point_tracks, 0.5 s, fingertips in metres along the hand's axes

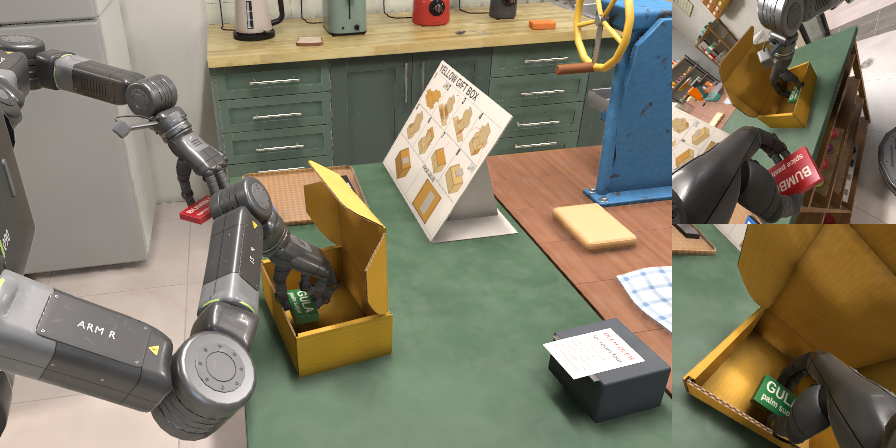R -56 128 1064, -5 89 46, 94 -11 32, 36, tips 15 19 125, 24 70 125, 6 70 125, -10 43 56, -22 42 51. L -248 -36 1203, 3 87 49, -87 -21 43, 47, tips 16 -14 124, 24 -76 126, 6 -76 125, -10 -43 56, -22 -42 51. Base. Camera 688, -3 -87 -49
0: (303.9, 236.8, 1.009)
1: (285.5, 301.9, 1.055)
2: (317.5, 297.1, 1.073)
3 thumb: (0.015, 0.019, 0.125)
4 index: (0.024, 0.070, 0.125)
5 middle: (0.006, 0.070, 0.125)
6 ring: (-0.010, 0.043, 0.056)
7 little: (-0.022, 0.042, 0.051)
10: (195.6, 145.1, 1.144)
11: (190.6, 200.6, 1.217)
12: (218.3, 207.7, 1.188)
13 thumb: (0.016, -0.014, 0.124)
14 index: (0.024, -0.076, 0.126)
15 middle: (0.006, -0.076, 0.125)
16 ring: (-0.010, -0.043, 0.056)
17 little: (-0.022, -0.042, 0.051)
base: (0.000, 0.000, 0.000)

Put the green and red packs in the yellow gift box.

0: (305.1, 256.8, 1.026)
1: (290.8, 319.3, 1.075)
2: (314.6, 315.4, 1.089)
3 thumb: (0.015, 0.020, 0.125)
5 middle: (0.006, 0.069, 0.125)
7 little: (-0.021, 0.041, 0.052)
10: (195.6, 144.9, 1.144)
11: (193.6, 201.1, 1.215)
12: (215.3, 206.7, 1.192)
13 thumb: (0.015, -0.026, 0.122)
14 index: (0.023, -0.070, 0.125)
15 middle: (0.005, -0.069, 0.123)
16 ring: (-0.010, -0.042, 0.057)
